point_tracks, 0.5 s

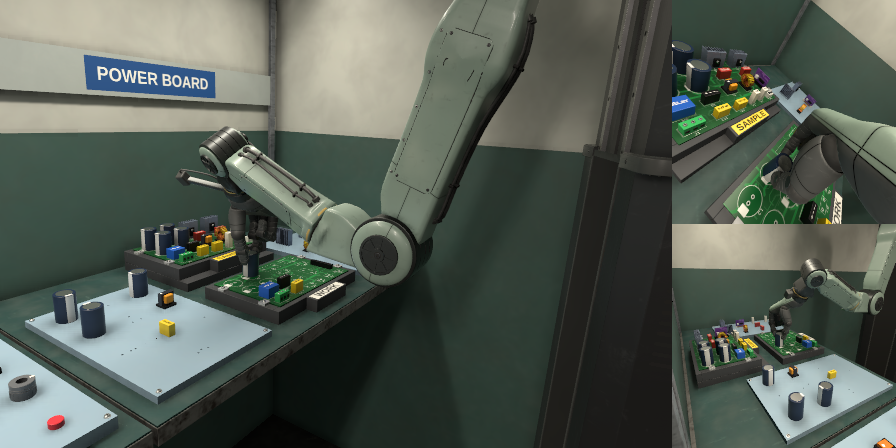R -185 65 950, -5 97 26, 31 -23 92, 13, tips 20 36 147, 20 82 149, 9 54 76, -13 52 67. Camera 370, 4 -97 -24
0: (249.1, 198.8, 0.920)
1: (245.1, 255.6, 0.935)
2: (252.6, 251.2, 0.965)
3: (0.020, 0.036, 0.147)
4: (0.020, 0.082, 0.149)
5: (0.009, 0.054, 0.076)
6: (-0.013, 0.052, 0.067)

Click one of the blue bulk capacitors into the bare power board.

0: (248.7, 201.6, 0.921)
1: (246.2, 257.4, 0.942)
2: (250.8, 254.6, 0.961)
3: (0.026, 0.083, 0.124)
4: (0.031, 0.028, 0.122)
5: (0.008, 0.054, 0.076)
6: (-0.013, 0.052, 0.068)
